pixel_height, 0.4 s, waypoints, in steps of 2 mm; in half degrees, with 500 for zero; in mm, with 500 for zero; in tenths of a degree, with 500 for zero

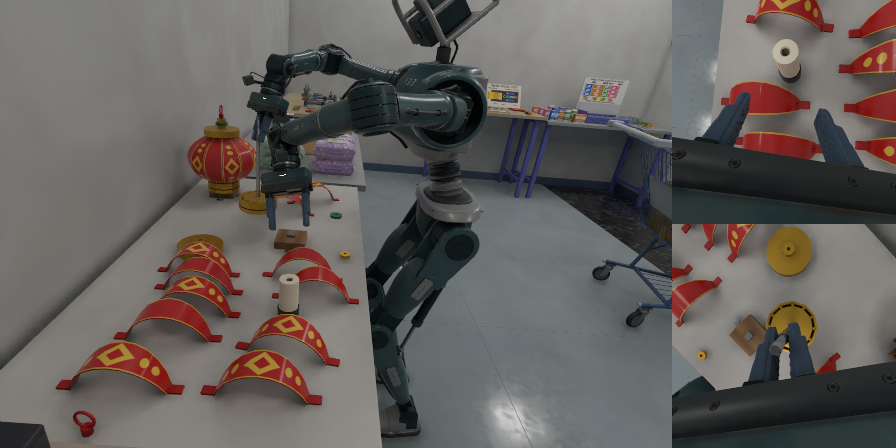R -203 261 1139, -23 91 -35, -84 -1 54, 11. L -78 379 825, 14 81 -57, -96 26 14, 70. Base. Camera 1319, 3 41 91, 100 -8 0

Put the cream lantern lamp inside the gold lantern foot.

R269135534500498500490 L284253442471460527500 B500500500
